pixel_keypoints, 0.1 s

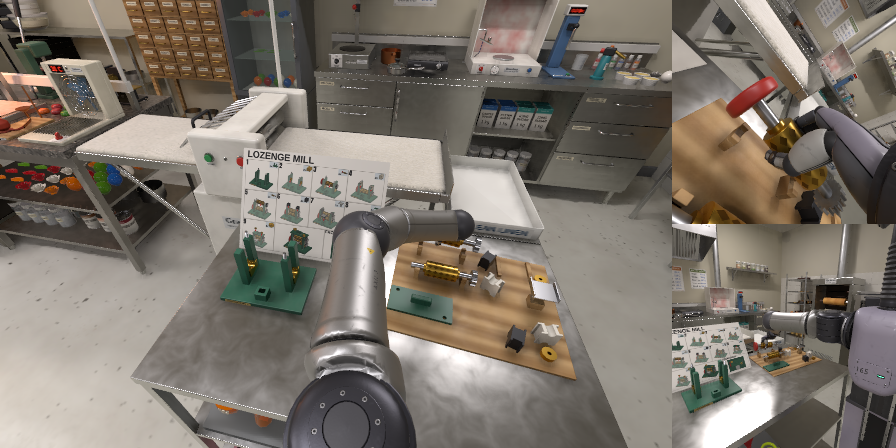R 292 42 863, 5 64 76, 30 -74 61, 16, tips 14 24 103, 14 54 104, 2 52 104, -11 54 102. Base. Head -78 40. Camera 663, 0 -76 -65

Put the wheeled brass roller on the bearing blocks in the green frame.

R611476495601524501601514491t501534483i502476491m501491495r501495498 B500500500
